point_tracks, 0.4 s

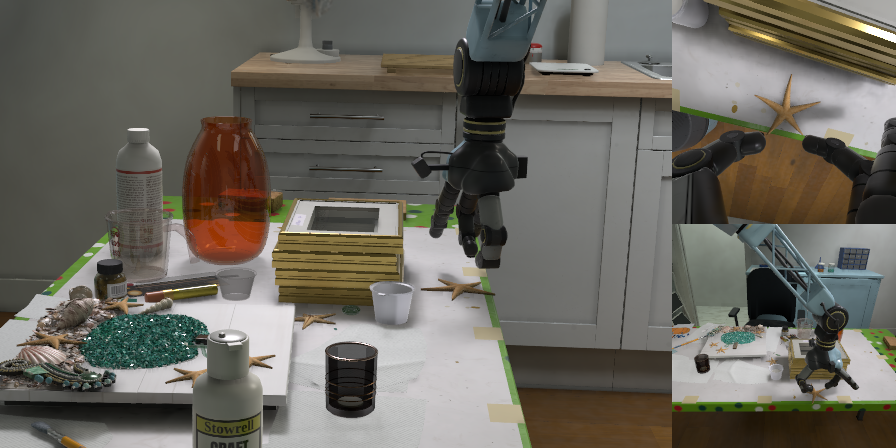R 204 51 1620, -2 97 24, -16 -24 96, 44, tips 0 -34 158, 30 125 157, 0 33 160, -30 125 157. Camera 471, 2 -97 -23
0: (480.5, 177.1, 1.591)
1: (482.2, 264.5, 1.589)
2: (470.0, 252.7, 1.650)
3: (0.000, -0.034, 0.158)
4: (0.030, 0.125, 0.157)
5: (0.000, 0.033, 0.160)
6: (-0.030, 0.125, 0.157)

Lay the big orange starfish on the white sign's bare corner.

0: (469.5, 204.9, 1.599)
1: (471.2, 292.0, 1.597)
2: (459.4, 279.2, 1.658)
5: (0.000, 0.033, 0.159)
